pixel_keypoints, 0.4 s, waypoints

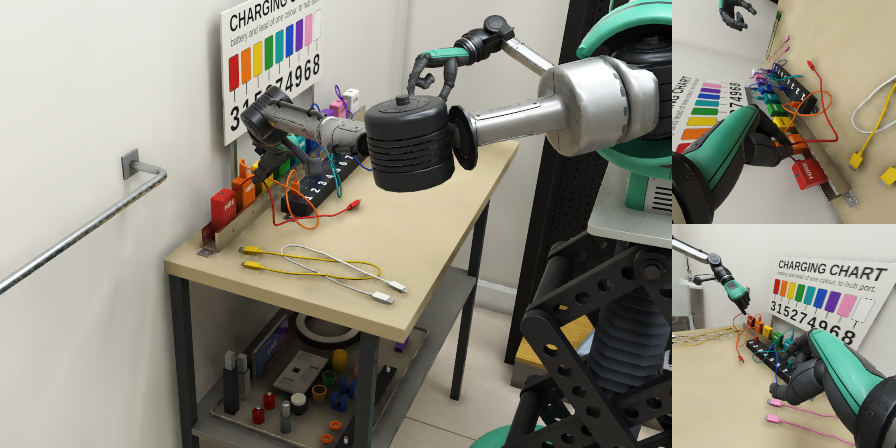R 180 -256 1631, -34 94 -8, -89 -35 -31, 27, tips 15 18 125, 15 76 126, 7 44 74, -10 40 66, -22 39 59. L -129 -83 1377, -49 58 66, -53 40 -75, 0, tips 15 -40 125, 17 -51 126, 7 -45 63, -10 -43 56, -22 -42 51. Base. Camera 744, 4 -87 -50

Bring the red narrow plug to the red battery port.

R606232500597320500576304499t500500500i500501500m500499499r500500500l501500500 L463324481427403479434396480t502481493i504518492m500501500r500499500l500500500 B500500500
